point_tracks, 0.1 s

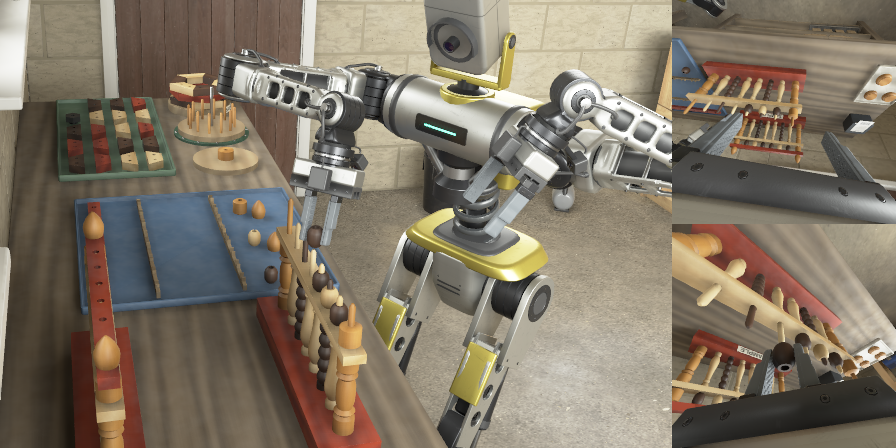R -34 19 1470, -21 97 8, 92 22 -33, 27. L 215 -21 1298, -58 76 29, 11 43 -90, 110. Base. Camera 918, 6 -90 -43
0: (329.4, 163.7, 1.460)
1: (301.6, 231.4, 1.478)
2: (327.6, 237.9, 1.462)
10: (534.6, 144.2, 1.263)
11: (494.0, 228.0, 1.239)
12: (470.8, 191.2, 1.356)
base: (0.000, 0.000, 0.000)

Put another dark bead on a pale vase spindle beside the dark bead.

0: (328.8, 164.9, 1.461)
1: (308.5, 234.5, 1.474)
2: (319.5, 237.2, 1.467)
